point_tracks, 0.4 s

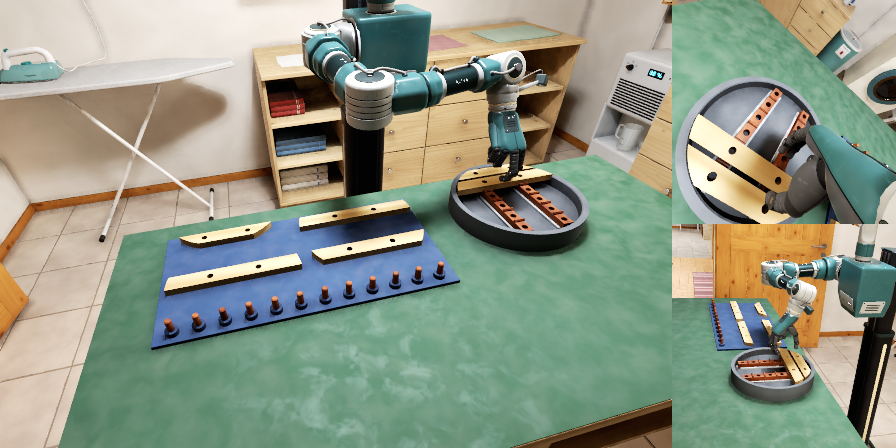R 399 -142 944, -3 60 80, 24 78 -58, 55, tips 15 11 125, 24 82 126, 7 82 125, -10 41 62, -21 40 56. Base. Camera 586, -4 -79 -61
0: (518.1, 125.4, 0.848)
1: (490.7, 154.4, 0.966)
2: (505.7, 175.7, 0.922)
3: (0.015, 0.011, 0.125)
4: (0.024, 0.082, 0.126)
5: (0.007, 0.082, 0.125)
6: (-0.010, 0.041, 0.062)
7: (-0.021, 0.040, 0.056)
base: (0.000, 0.000, 0.000)

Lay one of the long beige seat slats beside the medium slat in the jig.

0: (477.9, 131.7, 0.821)
1: (455.3, 162.8, 0.936)
2: (469.5, 184.3, 0.890)
3: (0.016, 0.012, 0.125)
5: (0.006, 0.083, 0.125)
6: (-0.010, 0.041, 0.064)
7: (-0.021, 0.040, 0.058)
